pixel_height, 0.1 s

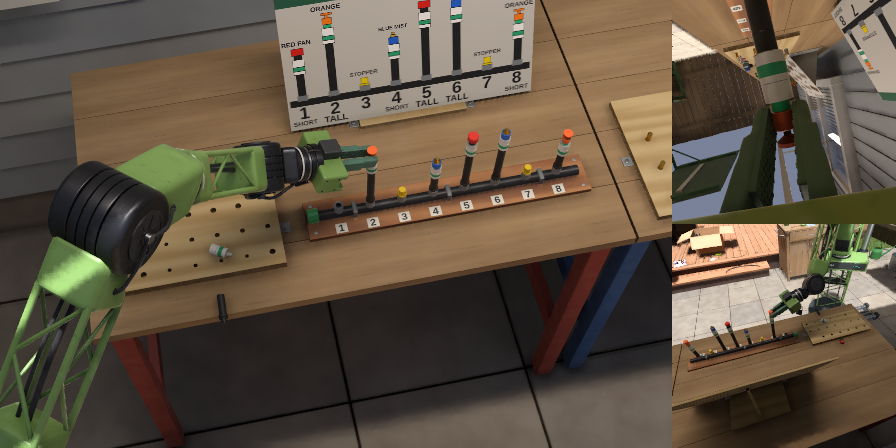R 54 1533 1028, 87 35 34, -37 0 93, 15. Base. Camera 1736, -1 87 50, 100 1 0

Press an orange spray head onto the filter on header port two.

R374155203500500500485 B500500500
